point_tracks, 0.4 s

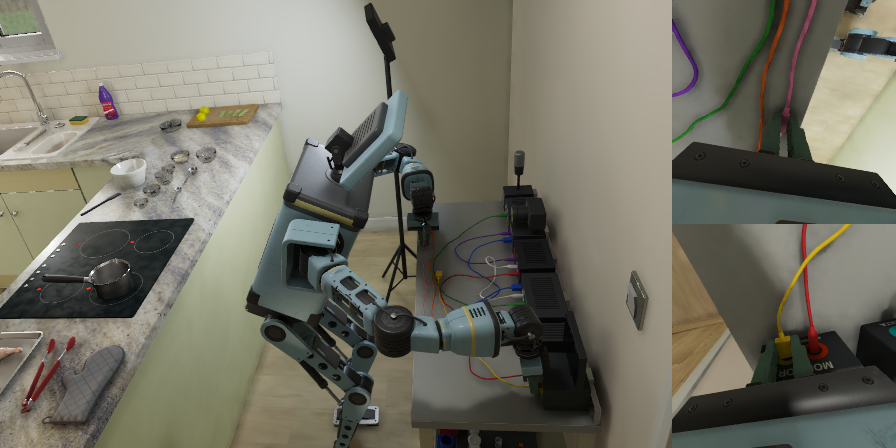R 503 409 1474, 27 82 50, 13 -55 83, 19. L 325 64 2119, 15 75 64, -98 2 20, 11. Base. Camera 1239, -13 -84 -53
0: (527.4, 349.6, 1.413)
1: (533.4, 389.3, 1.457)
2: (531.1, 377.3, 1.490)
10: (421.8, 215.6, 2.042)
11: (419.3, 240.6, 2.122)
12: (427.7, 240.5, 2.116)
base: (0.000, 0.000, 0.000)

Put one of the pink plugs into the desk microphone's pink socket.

0: (527.9, 349.9, 1.414)
1: (533.3, 386.6, 1.466)
2: (532.2, 380.5, 1.482)
10: (422.9, 215.8, 2.042)
11: (421.7, 240.8, 2.120)
12: (427.2, 240.7, 2.116)
base: (0.001, 0.000, 0.002)
